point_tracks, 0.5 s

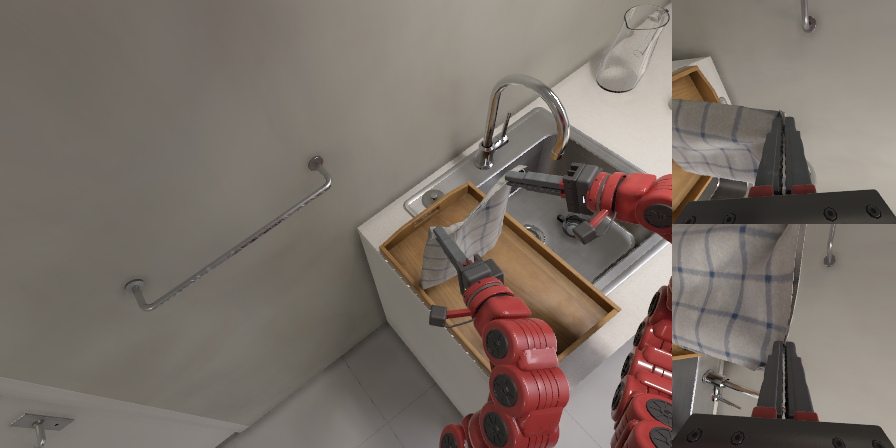R 329 -84 764, -65 -23 72, -46 -64 -62, 2. L 188 21 740, -27 -61 75, -29 -69 -66, 3. Camera 1924, -20 -49 -85
0: (583.0, 188.9, 0.677)
1: (513.8, 182.1, 0.771)
2: (511.5, 173.6, 0.757)
10: (474.7, 282.4, 0.650)
11: (439.1, 230.2, 0.732)
12: (440.6, 238.7, 0.747)

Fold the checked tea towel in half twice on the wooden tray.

0: (625.6, 212.0, 0.629)
1: (546.6, 203.8, 0.725)
2: (544.8, 195.4, 0.713)
10: (501.1, 321.4, 0.611)
11: (467.4, 257.2, 0.689)
12: (469.0, 263.8, 0.703)
